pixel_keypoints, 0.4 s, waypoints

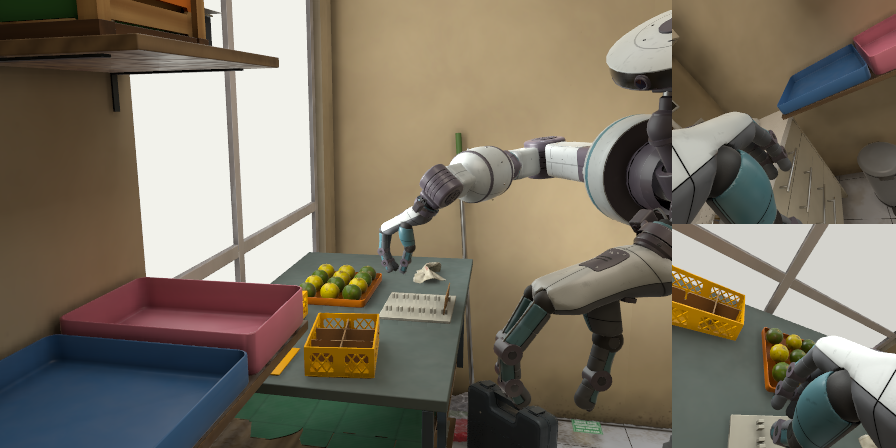R 162 110 1659, 1 98 22, -75 -14 65, 12, tips 21 42 153, 34 74 155, 9 74 154. L 227 172 659, -19 97 15, 97 15 21, 59, tips 21 -18 154, 34 -97 155, 9 -98 155. Base. Camera 574, -2 -98 -19

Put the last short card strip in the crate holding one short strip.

R603497511608563513596562506t499500500i500500500m500500500 L741580500748749500677737499t500500500i500499500
